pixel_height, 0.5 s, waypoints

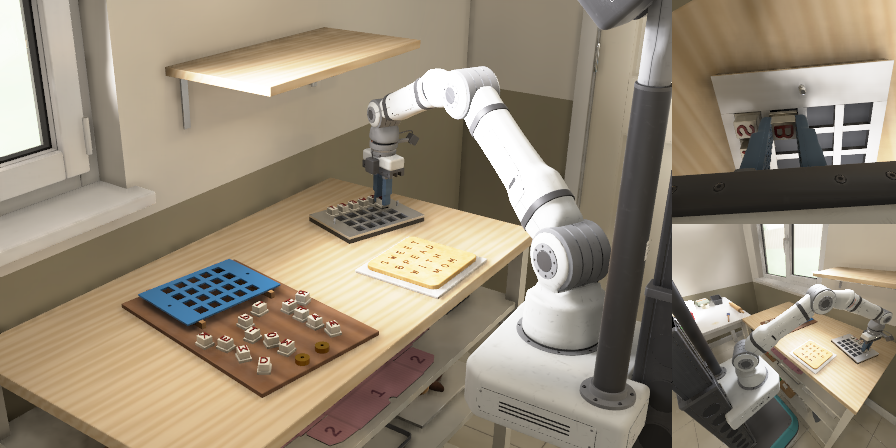R 115 794 1985, -1 100 0, 58 0 -82, 22. Base. Camera 834, 0 40 92, 100 0 0

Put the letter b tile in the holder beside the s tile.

R381200032500500499478
